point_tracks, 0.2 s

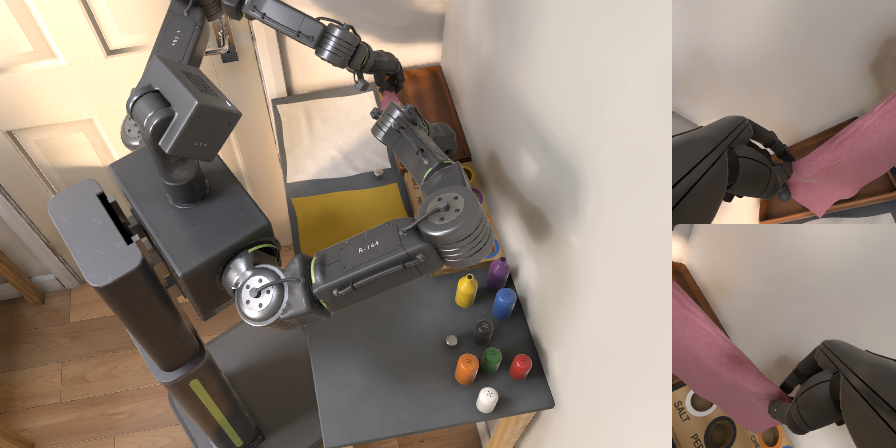R 204 -141 1377, 12 51 85, 85 -49 18, 0, tips 13 33 103, 14 46 104, 5 38 53, -8 36 47, -18 35 43. L 112 -289 1456, 12 51 85, -87 47 -16, 0, tips 15 -48 99, 20 -56 105, 4 -27 98, -9 -36 47, -18 -35 43. Base. Camera 1311, -6 -52 -85
0: (435.1, 116.0, 1.275)
1: (430.6, 156.5, 1.375)
2: (438.7, 151.8, 1.378)
3: (0.013, 0.033, 0.103)
4: (0.014, 0.046, 0.104)
5: (0.005, 0.038, 0.053)
6: (-0.008, 0.036, 0.047)
7: (-0.018, 0.035, 0.043)
10: (384.0, 48.7, 1.353)
11: (383.1, 91.4, 1.454)
12: (391.0, 87.3, 1.457)
13: (0.015, -0.048, 0.099)
14: (0.020, -0.056, 0.105)
15: (0.004, -0.027, 0.098)
16: (-0.009, -0.036, 0.047)
17: (-0.018, -0.035, 0.043)
base: (0.000, 0.000, 0.000)

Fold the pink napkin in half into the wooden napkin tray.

0: (433.6, 104.0, 1.306)
1: (432.6, 143.3, 1.407)
2: (440.7, 138.7, 1.409)
3: (0.014, 0.043, 0.099)
4: (0.016, 0.036, 0.100)
6: (-0.009, 0.037, 0.047)
10: (388.9, 35.6, 1.386)
11: (390.8, 77.2, 1.488)
12: (398.8, 73.3, 1.489)
13: (0.016, -0.061, 0.090)
14: (0.017, -0.040, 0.100)
15: (0.003, -0.026, 0.098)
17: (-0.018, -0.034, 0.043)
